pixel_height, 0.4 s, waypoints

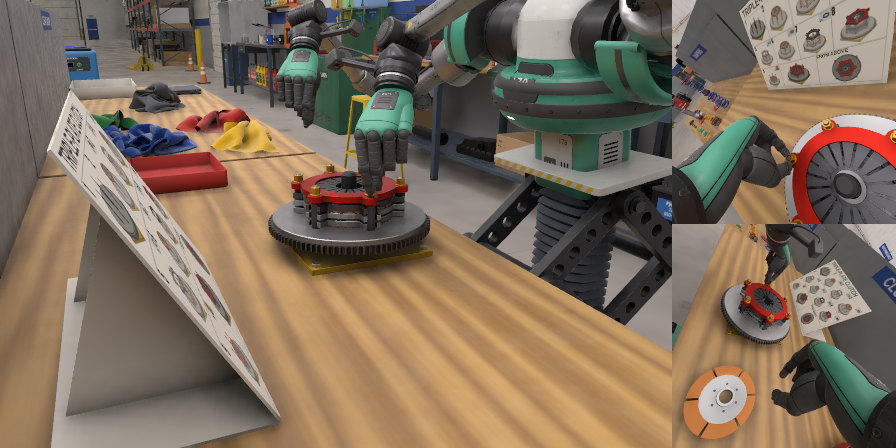R -57 175 1154, 0 100 0, -14 0 -99, 10, tips 15 29 125, 15 64 126, 6 44 75, -10 40 66, -22 39 59. L 52 219 815, 1 100 2, 33 -2 94, 0, tips 12 -38 123, 16 -59 124, 7 -45 63, -10 -43 56, -22 -41 51. Base. Camera 342, 0 32 95, 100 1 0

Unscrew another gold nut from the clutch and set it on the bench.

R306119165500500500501t500500500i500500500m500500500r500499500l500500501 L368183123498410500500t510487495i501509497m500500500r500500500l501501501 B500500500
